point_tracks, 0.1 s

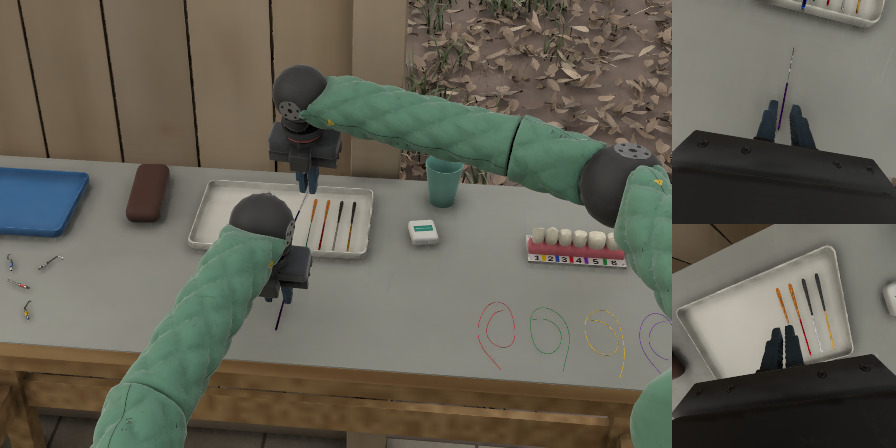R -47 -66 1750, 3 64 77, 98 14 -16, 6. L -88 107 1582, 6 50 86, 99 9 -12, 18. Camera 1069, 0 -80 -59
0: (303.3, 133.3, 1.658)
1: (299.9, 182.7, 1.752)
2: (314.7, 184.8, 1.748)
10: (268.4, 255.6, 1.478)
11: (289.8, 294.3, 1.580)
12: (265.1, 291.7, 1.584)

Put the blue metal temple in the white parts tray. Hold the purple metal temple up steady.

0: (298.8, 129.1, 1.707)
1: (296.5, 177.4, 1.801)
2: (307.9, 178.2, 1.799)
10: (269.8, 258.9, 1.484)
11: (290.4, 296.8, 1.586)
12: (265.7, 294.5, 1.590)
